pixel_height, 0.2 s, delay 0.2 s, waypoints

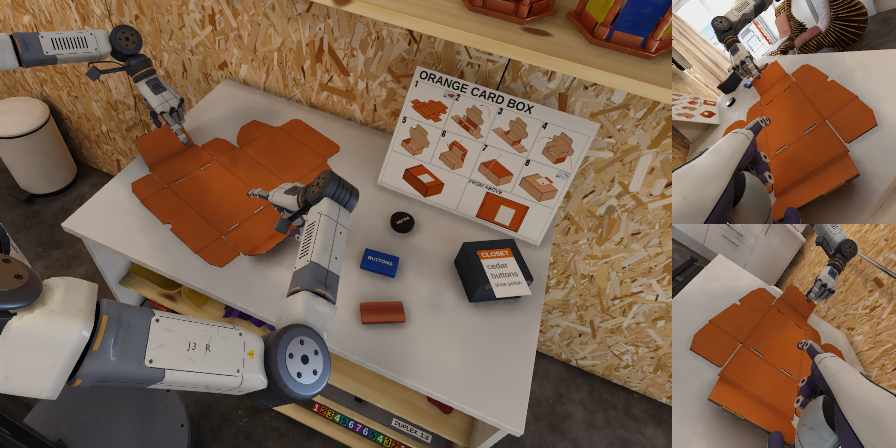R -52 766 628, -6 100 7, -71 -9 70, 66, tips 16 12 108, 27 143 96, 6 44 74, -10 40 66, -21 39 60. L -362 766 908, 8 100 -6, -76 10 64, 67, tips 16 -12 108, 27 -143 97, 6 -44 74, -10 -40 66, -22 -39 59. Base. Camera 823, 6 77 64, 100 -8 0

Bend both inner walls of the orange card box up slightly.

R275212077500500501496t500504499i500501500m500500500r500500500l501500499 L171130077498499499496t500496499i500500500m500500500r500500500l500500500 B500500500
